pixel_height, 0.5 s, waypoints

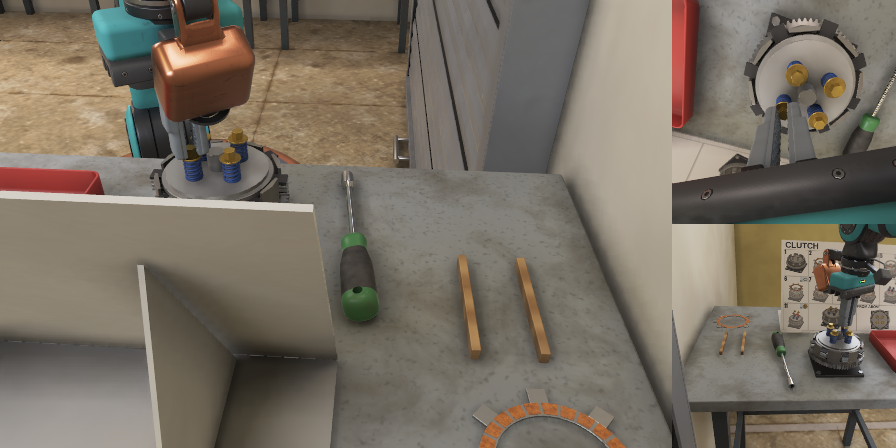R -134 276 484, 0 100 -1, 89 0 46, 9. Camera 391, 0 61 79, 100 0 0

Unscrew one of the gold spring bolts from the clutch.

R188140115501361500491
